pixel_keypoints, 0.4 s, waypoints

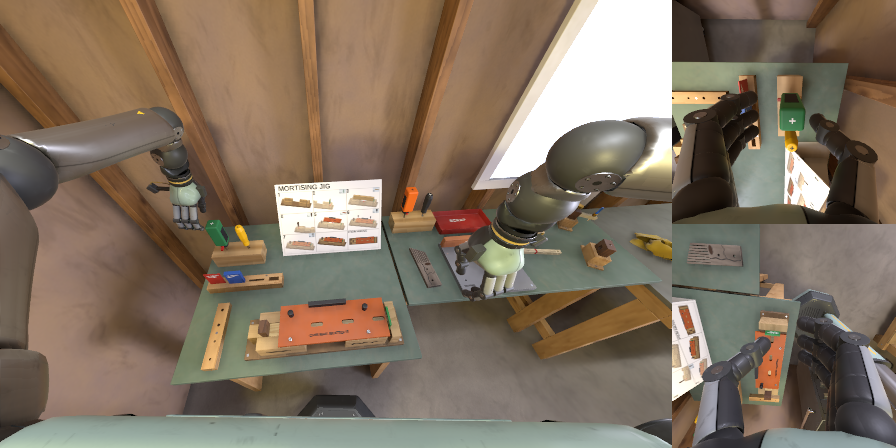R 290 119 486, 1 68 74, 28 70 -65, 30, tips 0 -25 145, 23 23 146, 0 23 146, -23 23 146. L -452 -22 733, -14 67 73, -2 -74 68, 60, tips 0 40 145, 23 -38 147, 0 -38 147, -23 -38 147. Base. Camera 1649, 0 -68 -74

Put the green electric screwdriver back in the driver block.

R659530497622564502639598493t500500500i500500500m500500500r500500500 L322454434346483449332515435t500500500i500500500m500500500r500499500 B500500500
